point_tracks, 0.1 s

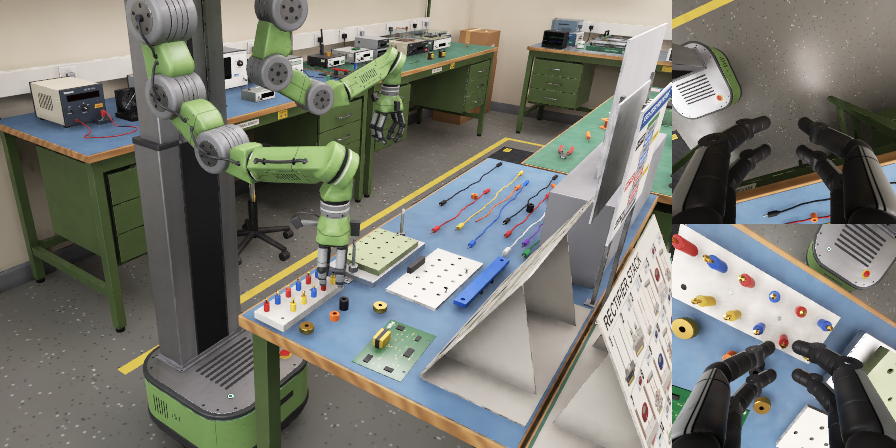R -8 112 1207, -3 90 43, 11 -42 90, 18, tips 18 -17 147, 18 17 147, -18 17 146, -18 -17 147. L 173 -293 1910, -3 90 43, 84 -21 51, 30, tips 18 23 146, 18 -23 147, -18 -23 147, -18 23 147. Base. Camera 1472, 3 -90 -43
0: (333.3, 224.9, 1.156)
1: (330.5, 279.7, 1.190)
2: (332.4, 270.8, 1.224)
3: (0.018, -0.017, 0.147)
4: (0.018, 0.017, 0.147)
5: (-0.018, 0.017, 0.146)
6: (-0.018, -0.017, 0.147)
10: (388.3, 101.9, 1.859)
11: (391.6, 136.0, 1.923)
12: (380.0, 138.0, 1.897)
13: (0.018, 0.023, 0.146)
14: (0.018, -0.023, 0.147)
15: (-0.018, -0.023, 0.147)
16: (-0.018, 0.023, 0.147)
base: (0.000, 0.000, 0.000)

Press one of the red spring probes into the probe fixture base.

0: (332.7, 230.8, 1.161)
1: (330.1, 285.3, 1.196)
2: (332.1, 276.2, 1.230)
5: (-0.018, 0.017, 0.147)
13: (0.018, 0.023, 0.147)
